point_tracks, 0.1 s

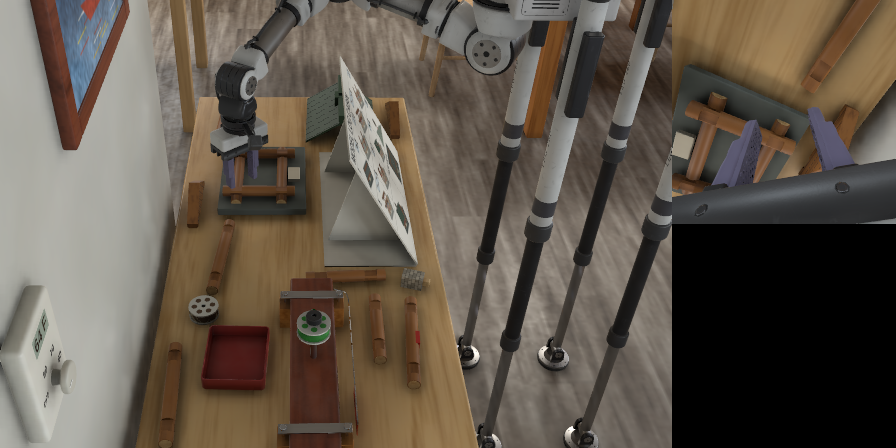R -197 -99 1667, -3 78 62, -76 39 -53, 45. Base. Camera 1094, 3 -78 -63
0: (237.9, 126.6, 1.593)
1: (253.3, 170.3, 1.685)
2: (227.8, 181.5, 1.650)
base: (0.000, 0.000, 0.000)

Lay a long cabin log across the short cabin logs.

0: (231.1, 129.8, 1.573)
1: (249.0, 176.0, 1.659)
2: (219.0, 183.1, 1.636)
